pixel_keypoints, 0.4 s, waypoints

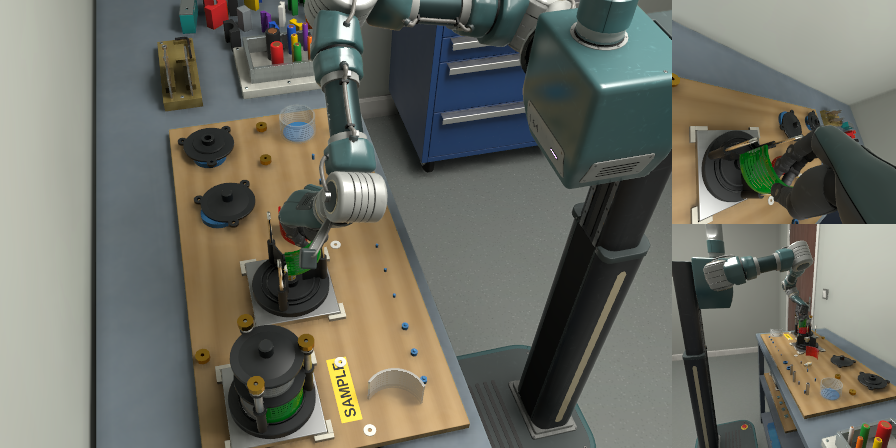R -40 29 1207, 15 49 86, -84 -39 37, 0, tips 15 39 124, 24 53 125, 6 54 125, -10 43 56, -22 42 51. Base. Camera 1088, 0 -68 -73

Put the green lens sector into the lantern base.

R459488517479545515470537516t501515494i498492497m500493496r500500500l501499501
